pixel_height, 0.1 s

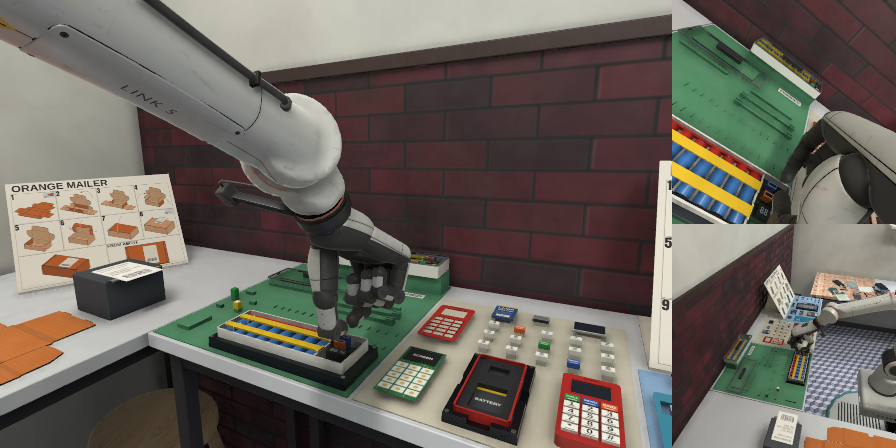R 11 264 542, 0 100 -1, 56 1 83, 4, tips 24 48 155, 25 83 157, 10 64 90, -14 61 80, -32 60 73. Base. Camera 309, -1 20 98, 100 3 0

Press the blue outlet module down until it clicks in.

R350333047499495502498t500502500i500500500m499499508r500498506l502495506 B500500500
